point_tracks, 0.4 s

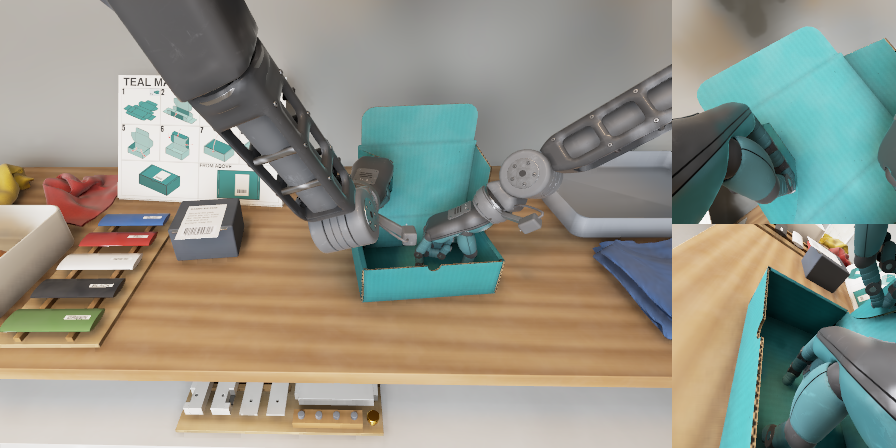R 190 83 690, 1 84 55, -96 -14 24, 31, tips 15 16 124, 15 79 125, 6 43 75, -10 41 66. L 83 -50 685, 19 26 95, -20 96 -22, 0, tips 14 -41 124, 17 -50 125, 6 -44 66, -10 -41 58. Base. Camera 471, -1 -83 -55
0: (450.2, 212.4, 0.624)
1: (454.7, 271.1, 0.684)
2: (425.9, 266.5, 0.696)
3: (0.015, 0.016, 0.124)
4: (0.015, 0.079, 0.125)
5: (0.006, 0.043, 0.075)
6: (-0.010, 0.041, 0.066)
10: (374.9, 168.7, 0.572)
11: (380.3, 200.3, 0.683)
12: (382.2, 189.9, 0.688)
13: (0.014, -0.041, 0.124)
14: (0.017, -0.050, 0.125)
15: (0.006, -0.044, 0.066)
16: (-0.010, -0.041, 0.058)
base: (0.000, 0.000, 0.000)

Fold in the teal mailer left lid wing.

0: (449.0, 217.8, 0.630)
1: (458.1, 275.9, 0.688)
2: (422.3, 270.4, 0.704)
3: (0.015, 0.010, 0.125)
4: (0.015, 0.093, 0.125)
6: (-0.010, 0.040, 0.065)
10: (380.5, 168.3, 0.563)
11: (383.5, 200.7, 0.674)
12: (385.1, 190.1, 0.679)
13: (0.015, -0.043, 0.123)
14: (0.018, -0.051, 0.124)
15: (0.006, -0.044, 0.067)
16: (-0.010, -0.041, 0.059)
